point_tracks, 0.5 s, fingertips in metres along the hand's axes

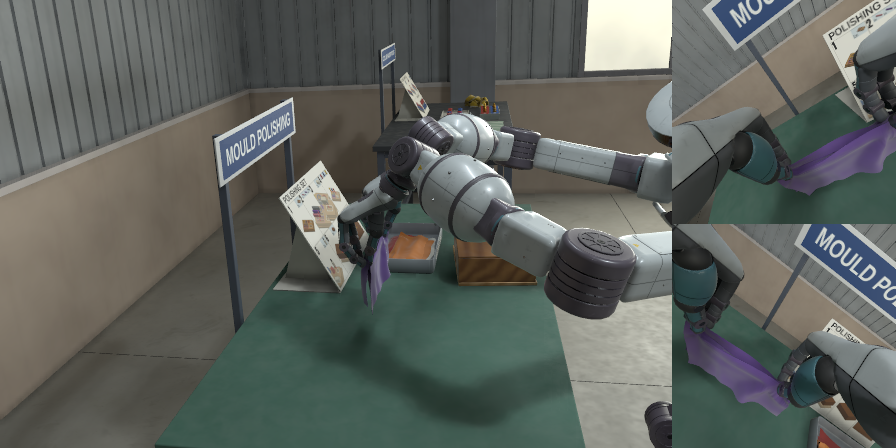R 117 15 1638, 5 95 32, -99 0 15, 0, tips 24 60 151, 30 79 154, 6 68 153. L 61 73 1470, 5 95 32, 99 0 -15, 0, tips 21 -48 155, 25 -65 155, 6 -60 153. Base. Camera 733, -6 -95 -31
0: (381.1, 182.1, 1.599)
1: (386.4, 229.0, 1.636)
2: (378.3, 229.0, 1.639)
3 thumb: (0.024, 0.060, 0.151)
4 index: (0.030, 0.079, 0.154)
5 middle: (0.006, 0.068, 0.153)
10: (360.3, 204.1, 1.432)
11: (366.9, 255.9, 1.468)
12: (358.0, 255.9, 1.472)
13 thumb: (0.021, -0.048, 0.155)
14 index: (0.025, -0.065, 0.155)
15 middle: (0.006, -0.060, 0.153)
base: (0.000, 0.000, 0.000)

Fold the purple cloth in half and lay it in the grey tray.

0: (383.2, 175.5, 1.650)
1: (388.5, 221.1, 1.687)
2: (380.5, 221.1, 1.690)
3 thumb: (0.024, 0.076, 0.143)
4 index: (0.029, 0.069, 0.150)
5 middle: (0.006, 0.063, 0.151)
10: (364.2, 196.1, 1.483)
11: (370.5, 246.3, 1.519)
12: (361.9, 246.3, 1.522)
13 thumb: (0.025, -0.079, 0.143)
14 index: (0.028, -0.045, 0.147)
15 middle: (0.006, -0.054, 0.151)
